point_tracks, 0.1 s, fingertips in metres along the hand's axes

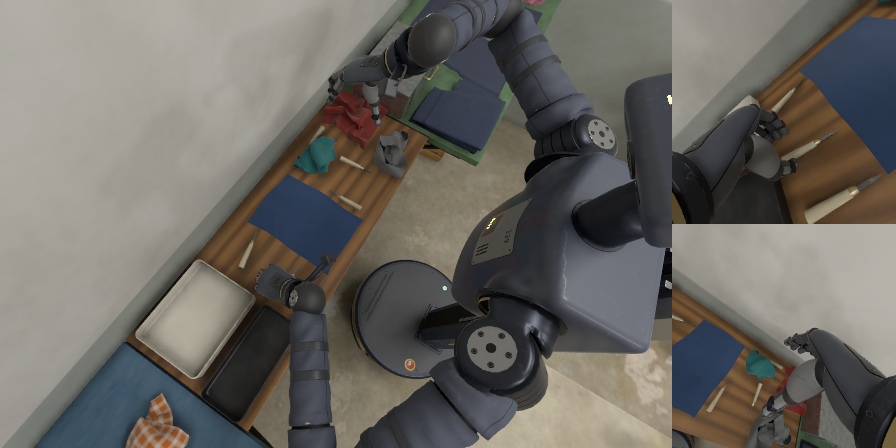R 40 -253 660, -6 38 92, -85 -50 15, 96, tips 15 -12 123, 21 106 124, 4 106 125, -13 107 122, -28 104 102. L -146 158 805, -6 37 93, 82 54 -16, 40, tips 15 -19 125, 21 -74 126, 4 -74 125, -12 -75 122, -27 -77 109. Base. Camera 876, 7 -38 -92
0: (361.3, 60.0, 0.549)
1: (376.4, 119.9, 0.652)
2: (330.9, 96.3, 0.668)
3 thumb: (0.015, -0.012, 0.123)
4 index: (0.021, 0.106, 0.124)
5 middle: (0.004, 0.106, 0.125)
6 ring: (-0.013, 0.107, 0.122)
7 little: (-0.028, 0.104, 0.102)
10: (275.1, 271.9, 0.694)
11: (289.6, 288.3, 0.801)
12: (271.8, 275.5, 0.810)
13 thumb: (0.015, -0.019, 0.125)
14 index: (0.021, -0.074, 0.126)
15 middle: (0.004, -0.074, 0.125)
16 ring: (-0.012, -0.075, 0.122)
17 little: (-0.027, -0.077, 0.109)
base: (0.000, 0.000, 0.000)

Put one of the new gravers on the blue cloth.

0: (361.3, 60.1, 0.550)
1: (376.4, 120.0, 0.652)
2: (330.9, 96.4, 0.669)
10: (276.4, 273.8, 0.711)
11: (290.1, 289.5, 0.817)
12: (273.2, 277.2, 0.827)
13 thumb: (0.015, -0.020, 0.125)
14 index: (0.021, -0.073, 0.126)
15 middle: (0.003, -0.074, 0.125)
16 ring: (-0.012, -0.073, 0.122)
17 little: (-0.027, -0.075, 0.109)
